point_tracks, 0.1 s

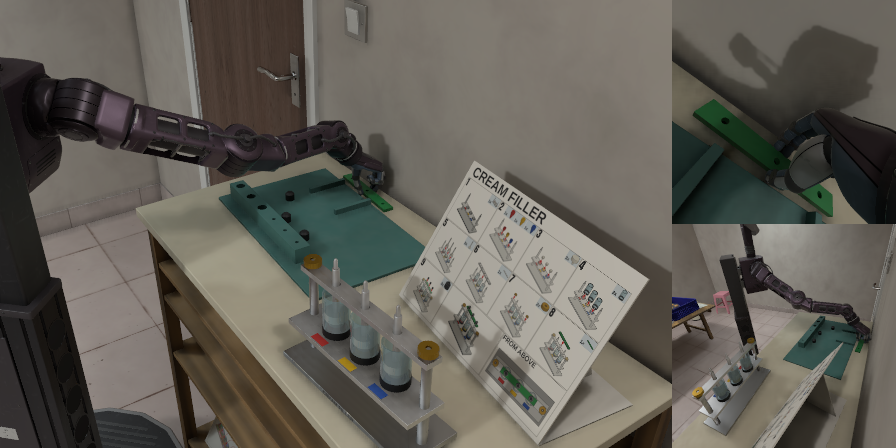R 78 -87 1773, 5 84 54, 89 -28 37, 23, tips 12 21 105, 20 56 106, 5 56 106, -8 34 56, -18 33 50. Base. Camera 862, -1 -85 -52
0: (365.6, 143.5, 1.709)
1: (359.1, 189.9, 1.765)
2: (374.3, 185.3, 1.781)
3: (0.012, 0.021, 0.105)
4: (0.020, 0.056, 0.106)
5: (0.005, 0.056, 0.106)
6: (-0.008, 0.034, 0.056)
7: (-0.018, 0.033, 0.050)
base: (0.000, 0.000, 0.000)

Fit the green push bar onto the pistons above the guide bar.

0: (365.5, 142.9, 1.707)
1: (362.0, 188.4, 1.767)
2: (371.2, 185.7, 1.776)
3: (0.015, 0.046, 0.096)
4: (0.018, 0.044, 0.102)
5: (0.005, 0.047, 0.101)
6: (-0.008, 0.034, 0.053)
7: (-0.018, 0.033, 0.048)
